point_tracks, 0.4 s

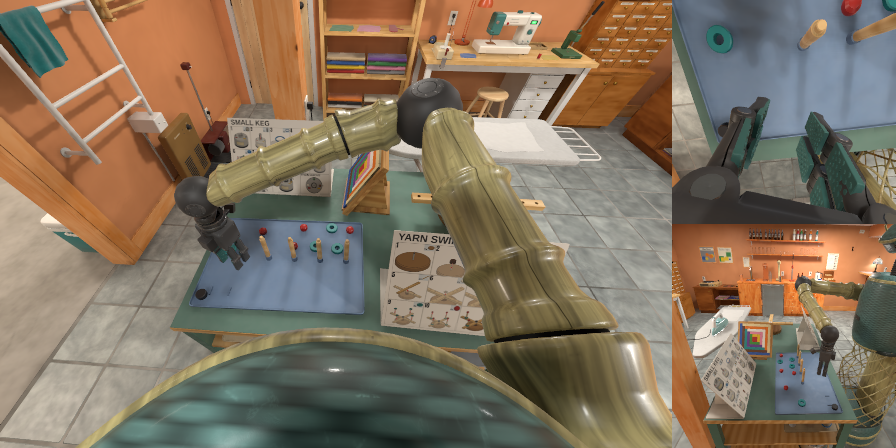R -288 90 712, 1 64 77, 89 34 -29, 43. Base. Head 3 50. Camera 1566, 0 -64 -77
0: (216.9, 228.5, 0.620)
1: (224.1, 251.0, 0.721)
2: (241.5, 259.4, 0.703)
base: (0.000, 0.000, 0.000)
head: (0.057, 0.875)

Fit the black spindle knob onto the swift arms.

0: (175.0, 243.3, 0.609)
1: (187.7, 264.1, 0.710)
2: (204.7, 272.8, 0.692)
